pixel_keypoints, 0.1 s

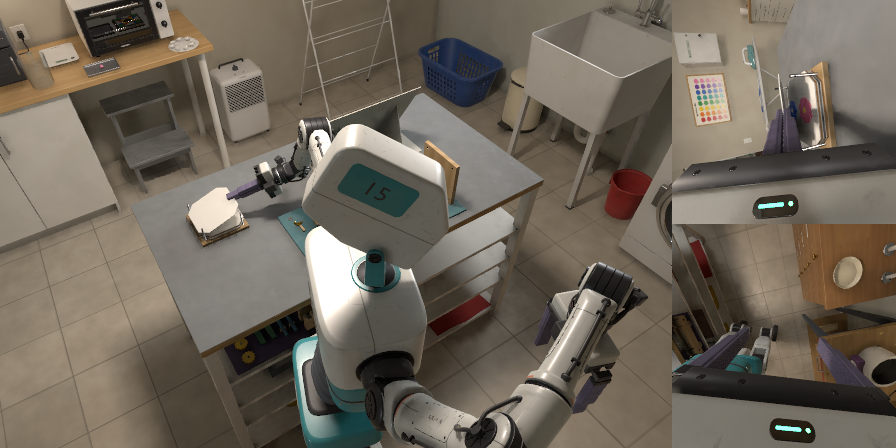R 415 275 959, 4 70 72, 18 70 -69, 128. L -358 -91 1759, -91 40 7, 30 54 79, 1. Base. Camera 2132, -4 -70 -72

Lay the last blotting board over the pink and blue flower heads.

L426438502399467511390452493 B500500500
